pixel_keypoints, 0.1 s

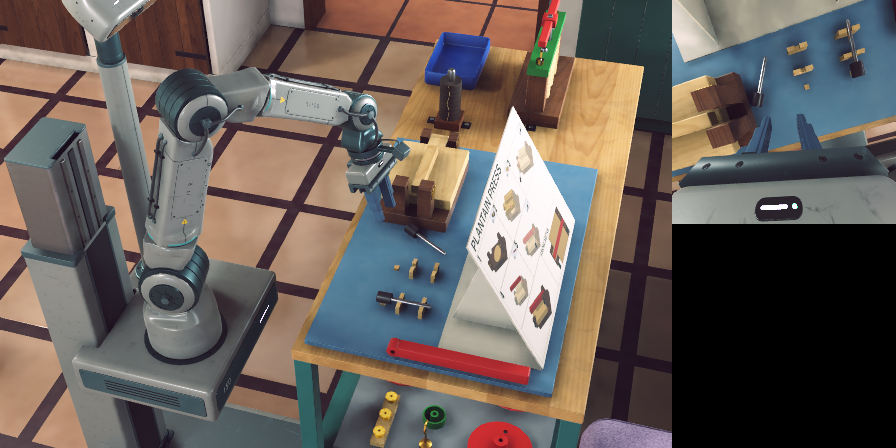R 95 -32 1981, 28 80 53, -50 59 -64, 36. Base. Camera 1398, -4 -75 -66

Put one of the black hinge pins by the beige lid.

R559415497575479500559501501 B500500500
